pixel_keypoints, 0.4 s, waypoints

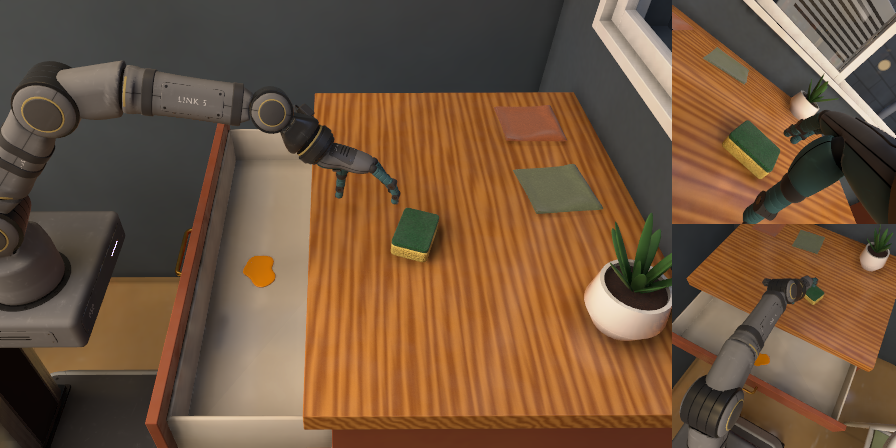R 51 -50 963, 25 67 69, 92 4 -38, 81, tips 13 -10 103, 18 89 104, 3 90 105. Camera 916, 0 -71 -71

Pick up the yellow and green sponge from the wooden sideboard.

R537394500527473501583476496i500500500
